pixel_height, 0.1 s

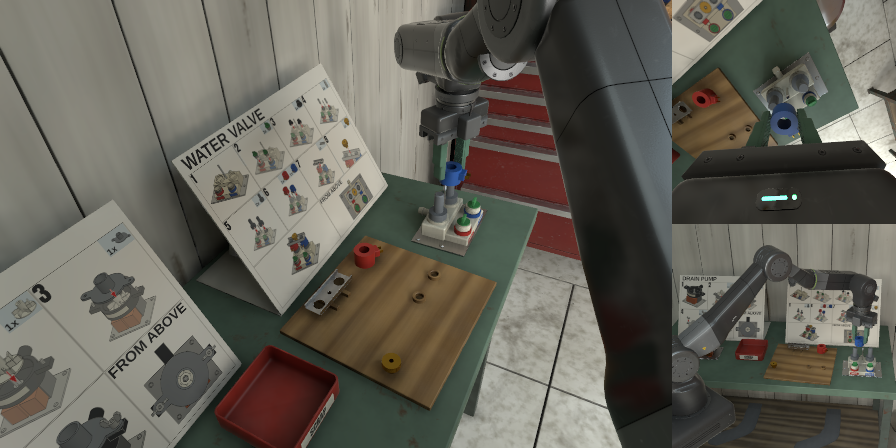R 173 454 721, 0 100 0, 85 0 53, 37. Camera 596, -4 62 78, 100 7 0

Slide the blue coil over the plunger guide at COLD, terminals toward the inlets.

R450155141500502500463
